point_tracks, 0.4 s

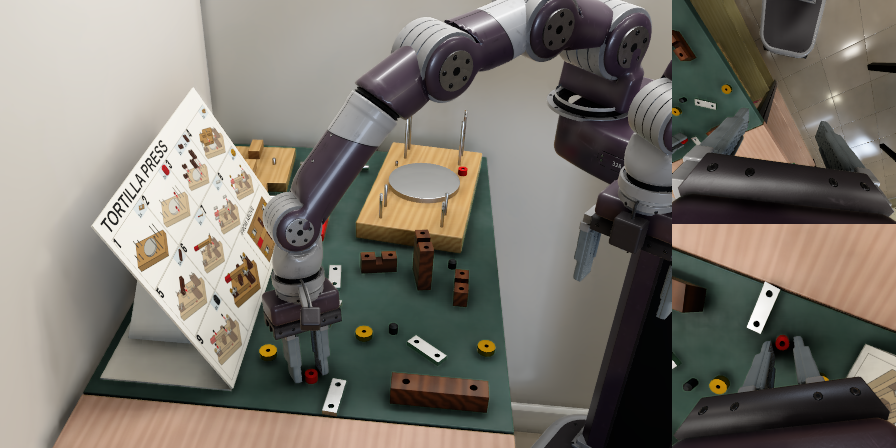R -39 200 1007, 8 91 42, -92 22 -32, 29. L 346 74 864, 1 83 56, 73 38 -57, 94. Base. Camera 1602, -1 -83 -56
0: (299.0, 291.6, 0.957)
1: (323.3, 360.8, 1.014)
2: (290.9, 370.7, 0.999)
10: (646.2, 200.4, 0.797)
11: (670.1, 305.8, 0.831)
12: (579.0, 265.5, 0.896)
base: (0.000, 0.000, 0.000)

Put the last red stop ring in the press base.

0: (299.2, 287.1, 0.953)
1: (314.1, 359.7, 1.006)
2: (300.8, 363.8, 0.999)
10: (646.4, 200.3, 0.797)
11: (670.1, 305.8, 0.831)
12: (579.1, 265.5, 0.896)
base: (0.000, 0.000, 0.001)
